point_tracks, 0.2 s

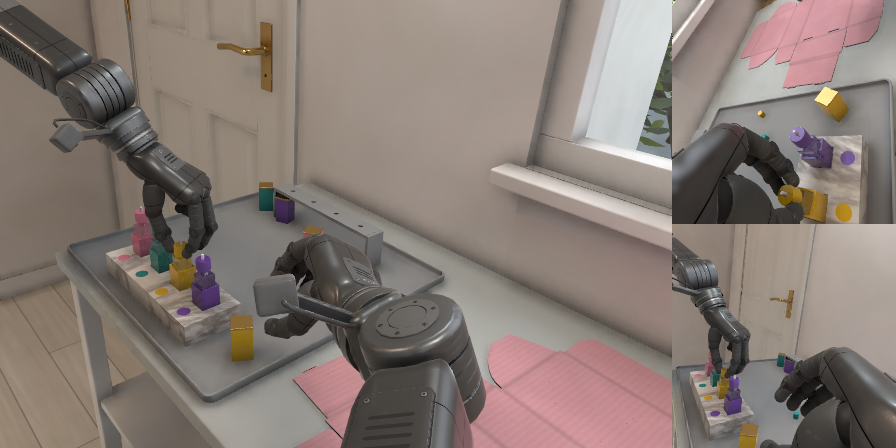R -55 75 551, -58 40 71, 13 -82 56, 36, tips 15 21 124, 21 72 125, 4 72 125, -12 73 122, -28 75 109. L -213 29 762, -6 90 44, -98 -13 13, 12, tips 15 -33 124, 24 -60 125, 7 -60 125, -10 -43 56, -22 -42 51. Base. Camera 472, 5 -90 -44
0: (351.7, 256.4, 0.465)
1: (273.8, 325.4, 0.535)
2: (284.1, 274.2, 0.566)
3: (0.015, 0.021, 0.124)
4: (0.021, 0.072, 0.125)
5: (0.004, 0.072, 0.125)
6: (-0.012, 0.073, 0.122)
7: (-0.028, 0.075, 0.109)
10: (173.2, 161.6, 0.709)
11: (168.4, 242.7, 0.764)
12: (190.5, 245.8, 0.760)
13: (0.015, -0.033, 0.124)
14: (0.024, -0.060, 0.125)
15: (0.007, -0.060, 0.125)
16: (-0.010, -0.043, 0.056)
17: (-0.022, -0.042, 0.051)
base: (0.000, 0.000, 0.000)

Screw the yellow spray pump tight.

0: (351.4, 256.3, 0.465)
1: (273.6, 325.4, 0.535)
2: (284.0, 274.1, 0.566)
3: (0.015, 0.021, 0.125)
4: (0.021, 0.072, 0.126)
7: (-0.027, 0.075, 0.109)
10: (173.8, 161.1, 0.709)
11: (174.6, 241.9, 0.766)
12: (185.9, 245.7, 0.758)
13: (0.014, -0.041, 0.122)
14: (0.023, -0.055, 0.123)
15: (0.006, -0.056, 0.124)
16: (-0.011, -0.043, 0.056)
17: (-0.021, -0.041, 0.051)
